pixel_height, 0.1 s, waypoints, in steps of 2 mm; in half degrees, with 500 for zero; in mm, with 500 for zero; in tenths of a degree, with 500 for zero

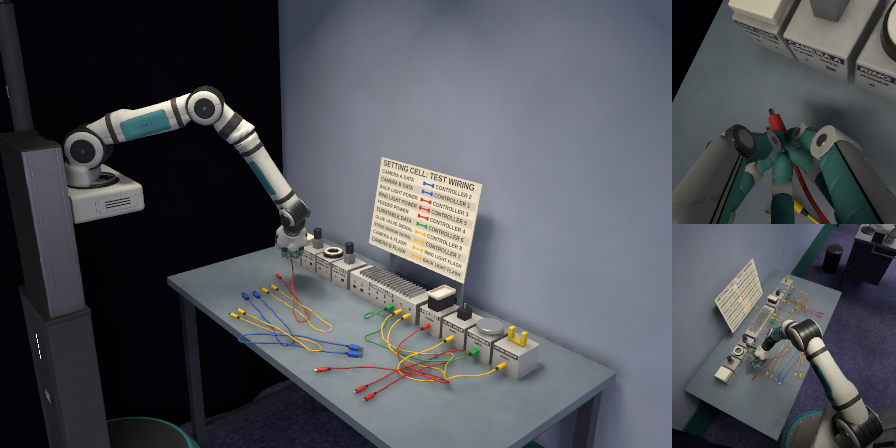R -156 818 1969, -10 78 62, 13 63 -77, 6, tips 0 -10 146, 10 -3 147, 8 9 146, -8 8 146, -11 -4 146. Base. Camera 1748, 0 34 94, 100 0 0

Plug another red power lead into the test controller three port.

R301248480504528500494t500505497i493502496m494496497r506495496l508503496 B499500500
